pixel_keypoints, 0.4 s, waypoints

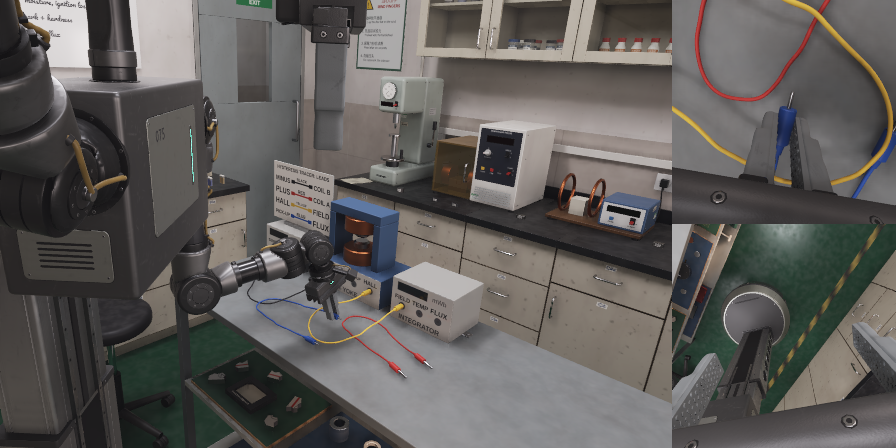R -5 -86 411, -4 94 33, -1 33 -95, 110. L -9 243 1320, 19 88 43, -60 45 -66, 12. Base. Camera 709, 4 -94 -32

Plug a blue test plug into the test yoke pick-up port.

R498126503494334502490363503 L488557524499605541498598536 B500500500
